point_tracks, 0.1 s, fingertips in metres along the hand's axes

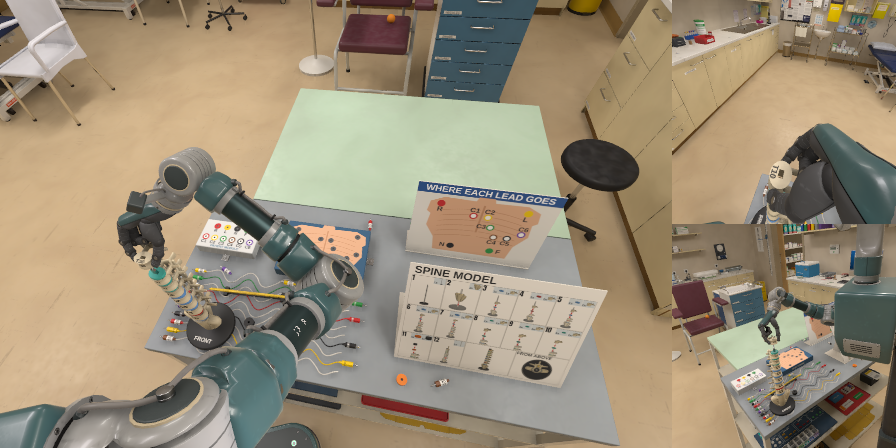R -379 68 670, -11 90 43, -96 -20 18, 19, tips 15 24 124, 15 70 125, 6 45 63, -10 43 56, -22 42 51. Base. Camera 969, -5 -58 -82
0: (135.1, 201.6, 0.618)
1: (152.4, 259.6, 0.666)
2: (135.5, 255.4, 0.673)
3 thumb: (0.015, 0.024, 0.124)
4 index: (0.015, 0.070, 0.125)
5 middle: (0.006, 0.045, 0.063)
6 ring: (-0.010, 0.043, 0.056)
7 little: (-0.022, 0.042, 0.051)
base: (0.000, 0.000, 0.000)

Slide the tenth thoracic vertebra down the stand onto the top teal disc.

0: (136.4, 203.0, 0.622)
1: (150.2, 259.8, 0.671)
2: (140.0, 257.2, 0.675)
3 thumb: (0.017, 0.033, 0.122)
4 index: (0.016, 0.061, 0.123)
5 middle: (0.006, 0.044, 0.063)
7 little: (-0.021, 0.042, 0.051)
